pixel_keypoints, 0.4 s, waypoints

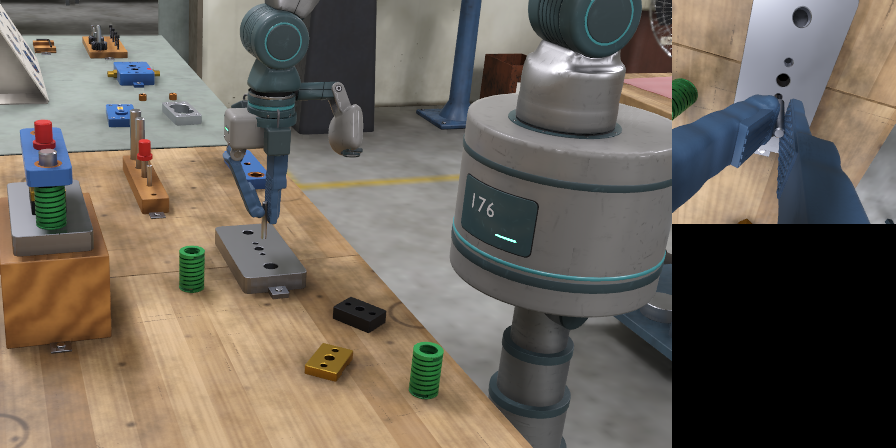R -97 -16 1268, -7 92 39, 94 -7 34, 6. Base. Camera 561, 7 -92 -38

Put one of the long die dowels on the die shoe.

R434366503424489503437487501 B500500500
